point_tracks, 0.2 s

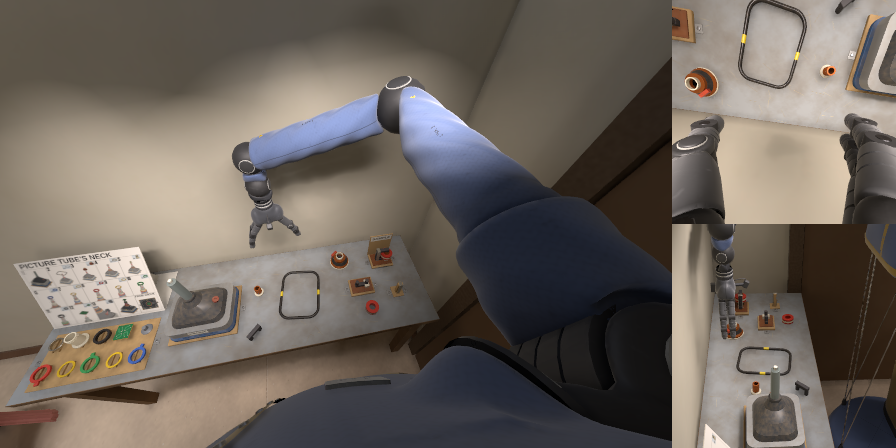R -247 51 905, 0 66 75, -96 20 -18, 152, tips 0 -92 177, 15 90 178, -15 90 178. Base. Camera 970, 0 -66 -75
0: (267.2, 215.1, 0.816)
1: (295.1, 231.2, 0.921)
2: (252.0, 240.2, 0.890)
3: (0.000, -0.092, 0.177)
4: (0.015, 0.090, 0.178)
5: (-0.015, 0.090, 0.178)
base: (0.000, 0.000, 0.000)

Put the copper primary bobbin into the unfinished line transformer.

0: (267.1, 215.2, 0.815)
1: (295.1, 231.2, 0.921)
2: (251.9, 240.2, 0.890)
base: (-0.009, 0.055, -0.042)
